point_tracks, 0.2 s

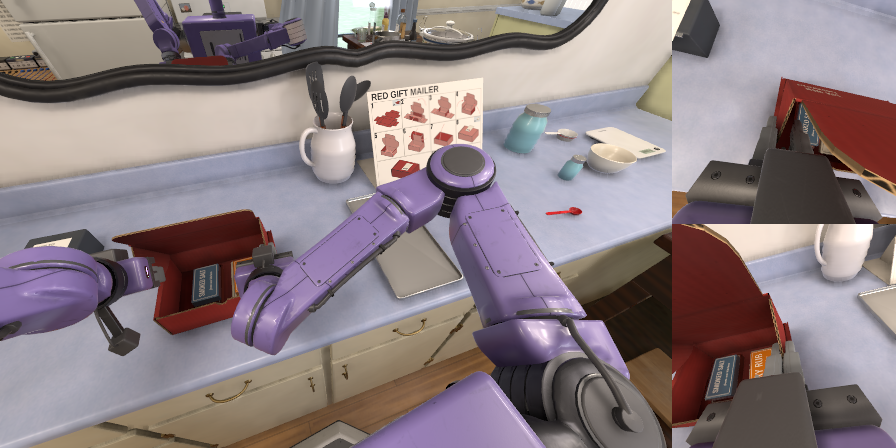R -140 56 528, -25 -30 92, 96 -19 20, 6. L -345 98 477, -18 14 97, 94 -25 21, 22. Base. Camera 554, 0 -69 -72
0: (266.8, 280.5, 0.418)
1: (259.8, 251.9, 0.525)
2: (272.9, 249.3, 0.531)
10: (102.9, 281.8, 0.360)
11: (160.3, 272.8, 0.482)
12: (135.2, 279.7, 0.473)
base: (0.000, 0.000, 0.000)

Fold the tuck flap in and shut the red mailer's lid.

0: (266.6, 280.7, 0.418)
1: (261.2, 251.7, 0.526)
2: (271.2, 249.7, 0.530)
10: (93.3, 283.5, 0.343)
11: (155.4, 273.8, 0.464)
12: (129.2, 280.9, 0.455)
